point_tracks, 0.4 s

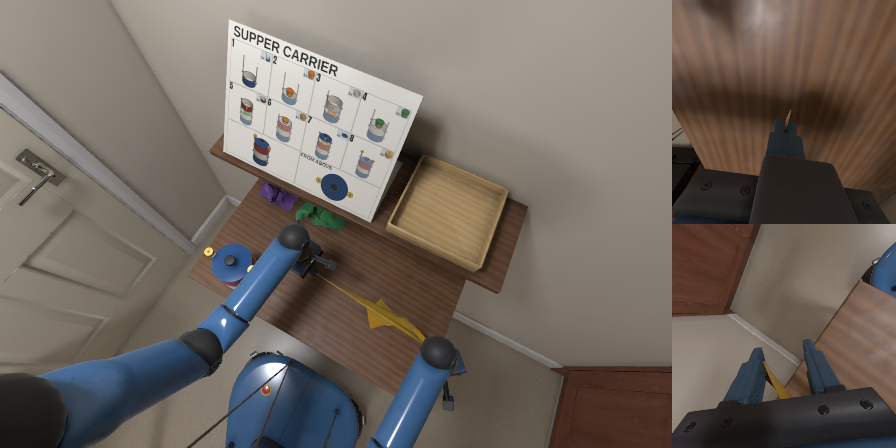R 301 403 889, 34 53 77, -93 32 19, 46. L -72 141 992, 13 47 87, 59 -75 31, 2. Base. Camera 1037, 2 -40 -92
0: (441.7, 362.3, 0.796)
1: (457.8, 368.4, 0.882)
2: (433.6, 374.1, 0.895)
10: (302.5, 254.2, 0.888)
11: (313.4, 266.6, 0.996)
12: (309.0, 272.3, 0.989)
base: (0.000, 0.000, 0.000)

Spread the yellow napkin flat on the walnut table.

0: (442.0, 363.5, 0.802)
1: (464.0, 371.8, 0.877)
2: (440.1, 382.5, 0.888)
10: (299.8, 252.3, 0.889)
11: (309.6, 264.4, 0.998)
12: (305.6, 269.7, 0.992)
